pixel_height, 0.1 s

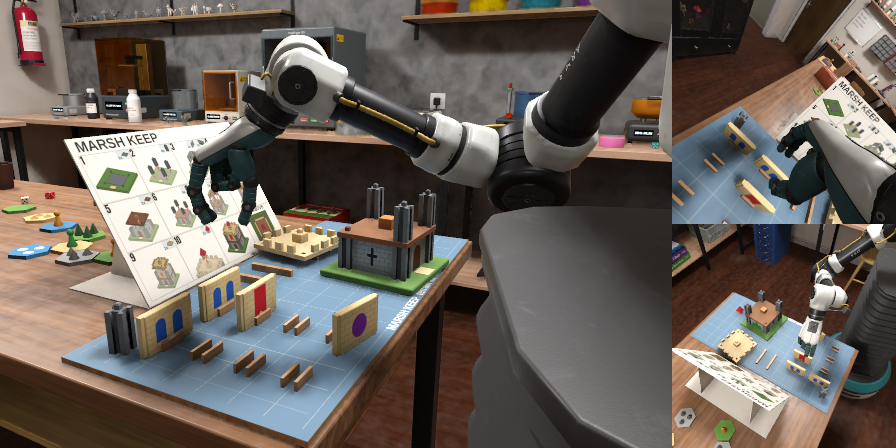R -152 179 683, 0 100 0, -97 0 25, 37, tips 15 20 124, 24 73 125, 6 73 125, -10 40 66, -21 39 59. Base. Camera 357, 0 27 96, 100 0 0

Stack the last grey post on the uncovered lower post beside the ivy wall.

R226214178500500500501t500500500i500500500m500500500r500500499l499500500 B502526540
